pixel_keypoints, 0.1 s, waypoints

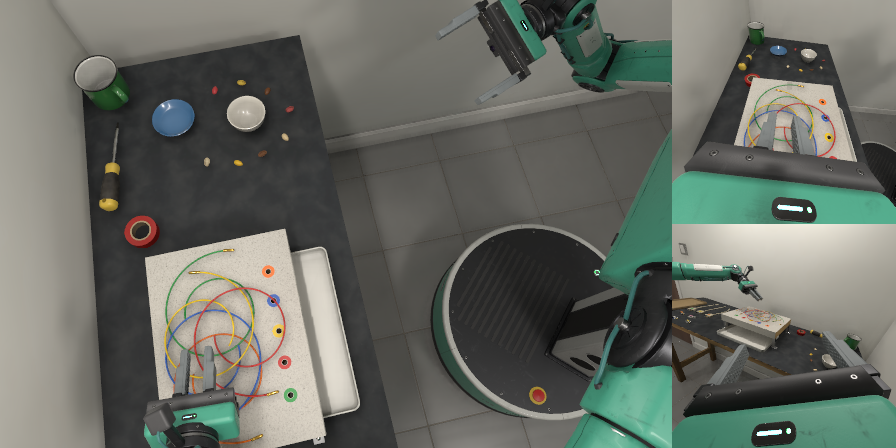R 205 -254 796, -83 55 -11, -54 -84 -7, 110. L -201 194 721, -17 -62 77, 99 -14 10, 23. Camera 1746, 0 -32 -95

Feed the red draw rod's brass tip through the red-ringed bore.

R685206500647314500605210500 L352815510372696509343703509
